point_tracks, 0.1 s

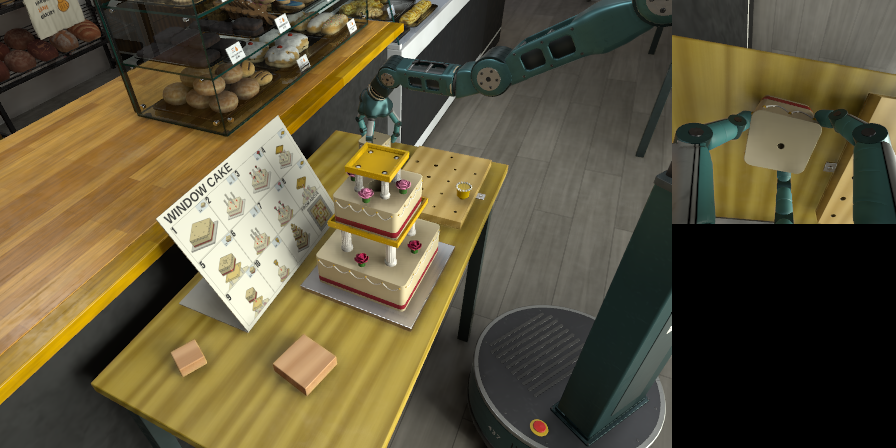R 118 -245 1431, 7 76 65, 66 45 -60, 79, tips 0 -47 152, 42 24 153, -41 24 152. Base. Camera 782, -7 -76 -65
0: (374.3, 102.3, 1.353)
1: (363.4, 134.0, 1.461)
2: (387.2, 145.8, 1.402)
3: (0.000, -0.047, 0.152)
4: (0.042, 0.024, 0.153)
5: (-0.041, 0.024, 0.152)
base: (0.000, 0.000, 0.000)

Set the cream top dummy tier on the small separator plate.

0: (374.2, 98.6, 1.346)
1: (365.0, 131.5, 1.449)
2: (385.2, 141.5, 1.399)
3: (0.000, -0.034, 0.150)
4: (0.024, 0.014, 0.149)
5: (-0.024, 0.014, 0.149)
